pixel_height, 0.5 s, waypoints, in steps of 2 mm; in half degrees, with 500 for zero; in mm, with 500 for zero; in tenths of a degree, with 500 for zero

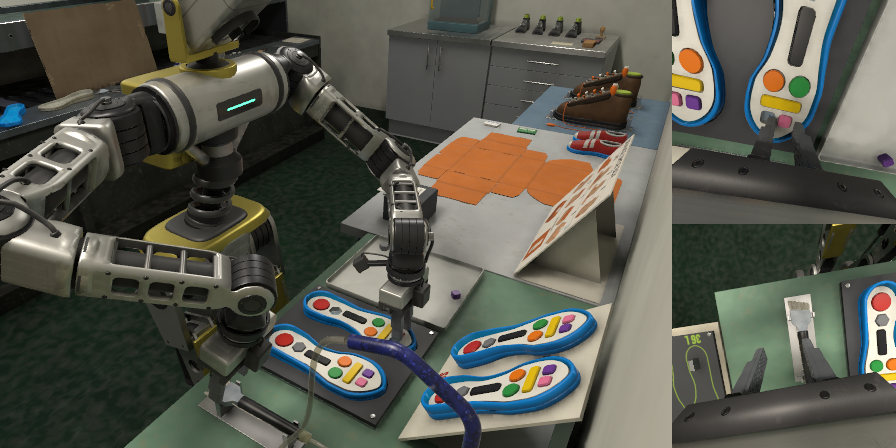R -163 585 536, -26 96 14, 48 0 88, 50. L 121 670 740, 0 100 -1, 55 0 84, 24. Base. Camera 1512, 0 51 86, 100 1 0

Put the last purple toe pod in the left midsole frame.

R229379463 L419304433500486500507 B500500500
